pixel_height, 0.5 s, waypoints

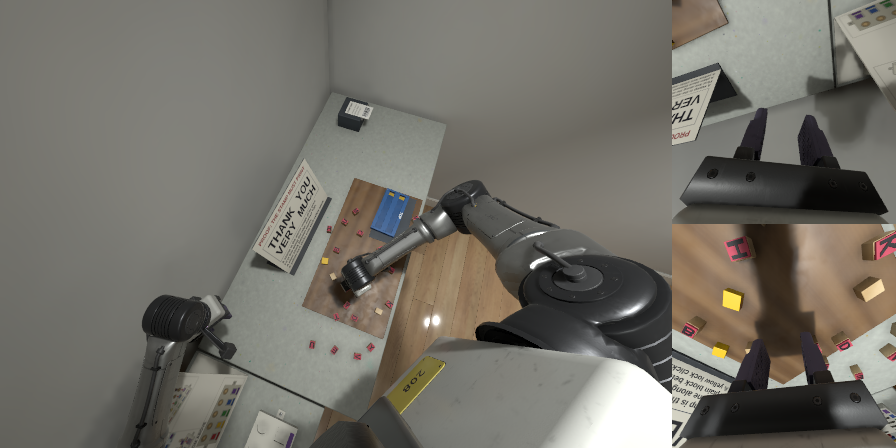R 63 870 123, 1 100 0, 52 0 -85, 40. L -299 668 7, 0 100 0, -77 0 -64, 40. Base. Head -40 69. Camera 965, 0 93 36, 100 0 0

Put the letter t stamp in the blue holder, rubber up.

R338314081500523501500 L215318298500500500500 B500500500
